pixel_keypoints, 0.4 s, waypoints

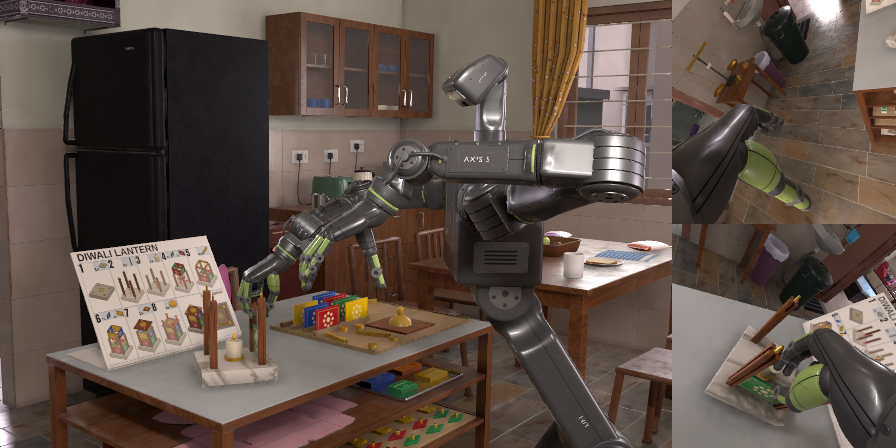R -179 203 1793, -7 99 13, -96 -3 -27, 17, tips 15 31 124, 24 62 126, 6 63 125, -10 42 62, -22 41 56. L 13 93 1254, -1 99 13, 100 2 -3, 96, tips 15 12 123, 21 -106 124, 4 -106 125, -13 -107 122, -28 -104 102. Base. Camera 574, 1 -99 -12

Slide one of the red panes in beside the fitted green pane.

R433507516437582515425582518t500500500i500501500r500500502l500500502 L508475500543585499472583499 B500500500
